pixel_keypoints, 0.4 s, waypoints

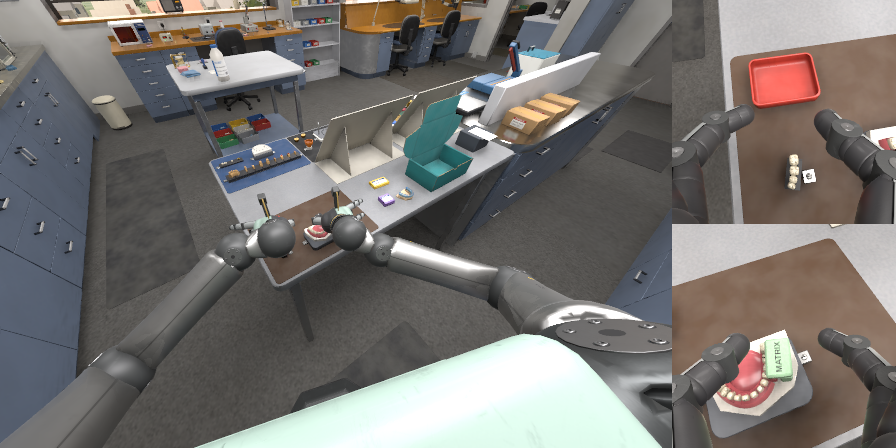R -17 -32 720, -20 -23 95, 96 -22 15, 50, tips 0 -35 145, 23 101 130, 0 33 147, -23 101 130. L -194 7 669, -32 -10 94, 93 -24 29, 44, tips 0 32 145, 23 -102 129, 0 -30 147, -23 -102 129. Base. Camera 1498, 0 -66 -75

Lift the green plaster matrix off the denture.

R502497499484487500502482498t500500500i500502499m500499500r500502499 L437510500t500500500i500499500m500500500r500499500 B500500500
